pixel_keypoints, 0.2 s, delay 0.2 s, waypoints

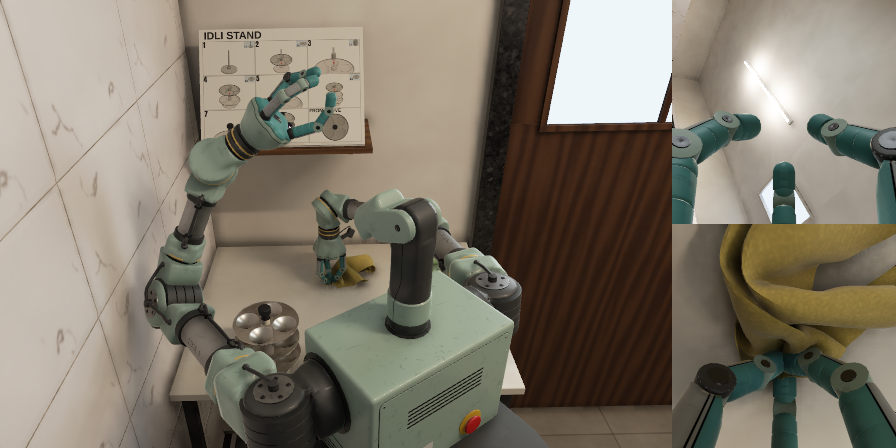R -17 158 1584, 1 86 51, 29 49 -82, 0, tips 0 -6 147, 6 2 146, -9 6 147. L -30 -226 884, 79 -50 -34, -26 -79 55, 40, tips 0 28 146, 24 -14 147, -24 -14 146. Base. Camera 959, -2 -86 -51

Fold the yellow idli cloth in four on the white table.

R497530469497579472500588467t500515491i483491489m519488488 L426355501476274502486312499t500500501i500500500m500500500 B500500500
